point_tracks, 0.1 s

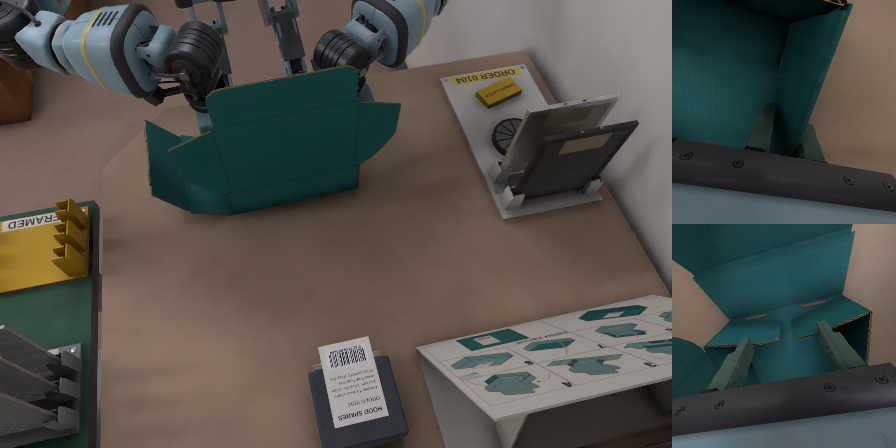R -202 -139 899, 1 51 86, -25 -83 50, 75. L 10 -160 972, 0 50 87, 97 -22 13, 22. Base. Camera 799, 0 -50 -87
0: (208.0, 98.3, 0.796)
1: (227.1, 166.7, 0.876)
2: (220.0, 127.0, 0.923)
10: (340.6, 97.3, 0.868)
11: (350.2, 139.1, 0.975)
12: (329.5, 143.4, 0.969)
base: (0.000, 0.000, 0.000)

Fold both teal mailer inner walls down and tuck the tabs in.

0: (208.8, 101.1, 0.799)
1: (227.6, 168.7, 0.880)
2: (220.4, 128.8, 0.926)
10: (340.5, 99.8, 0.871)
11: (345.4, 141.9, 0.977)
12: (335.5, 144.0, 0.975)
